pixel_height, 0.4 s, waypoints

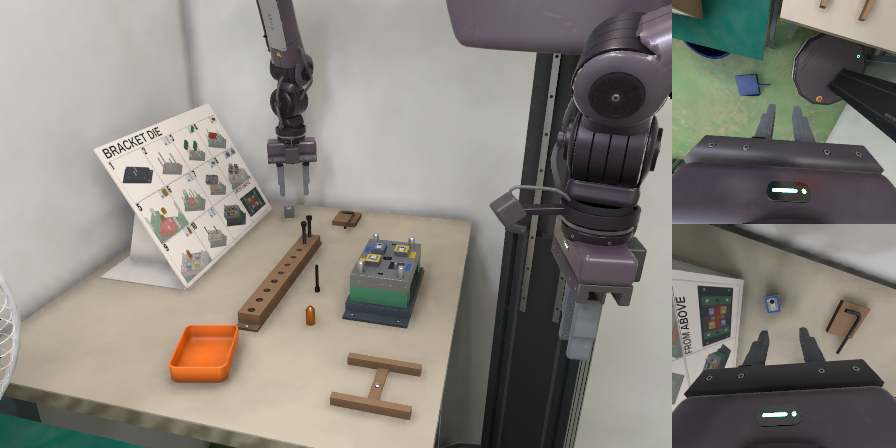R -103 451 1256, 1 100 0, 100 -1 8, 44. L 247 346 497, -1 100 0, 14 0 99, 24. Camera 531, 0 39 92, 100 1 0

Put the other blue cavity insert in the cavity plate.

R287194056500496501500 L574337185500500500500
